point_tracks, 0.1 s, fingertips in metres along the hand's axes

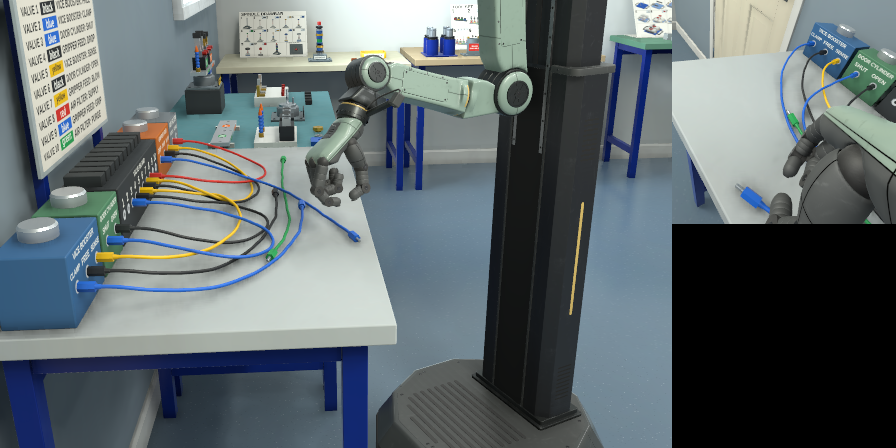R 18 -37 1376, 22 96 17, -83 27 -48, 10, tips 22 35 128, 24 77 131, 8 52 90, -13 49 79. Base. Camera 1357, -1 -94 -35
0: (330.8, 142.0, 1.355)
1: (351.0, 201.4, 1.384)
2: (337.9, 205.5, 1.369)
3 thumb: (0.022, 0.035, 0.128)
4 index: (0.024, 0.077, 0.131)
5 middle: (0.008, 0.052, 0.090)
6 ring: (-0.013, 0.049, 0.079)
base: (0.000, 0.000, 0.000)

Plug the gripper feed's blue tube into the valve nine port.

0: (333.9, 151.2, 1.359)
1: (353.7, 210.4, 1.386)
2: (340.7, 214.5, 1.372)
4 index: (0.024, 0.076, 0.131)
5 middle: (0.008, 0.052, 0.089)
